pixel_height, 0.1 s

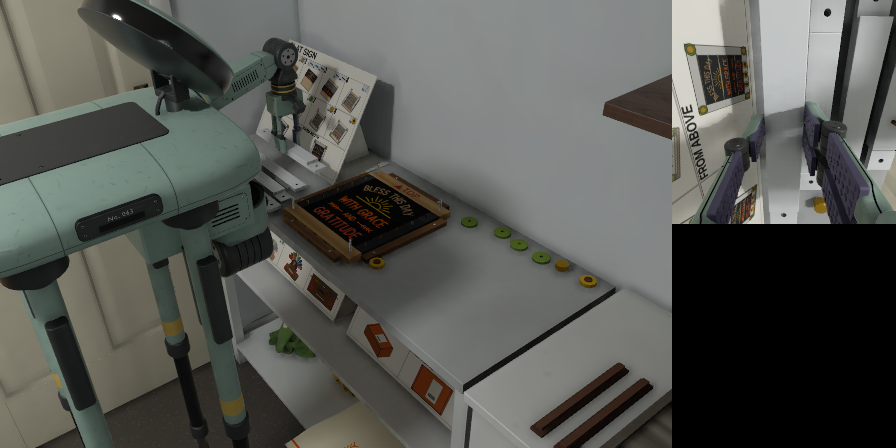R -164 762 1570, 0 100 1, -82 0 -58, 35. Base. Camera 848, -3 55 84, 100 5 0

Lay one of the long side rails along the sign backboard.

R286147094499500500493
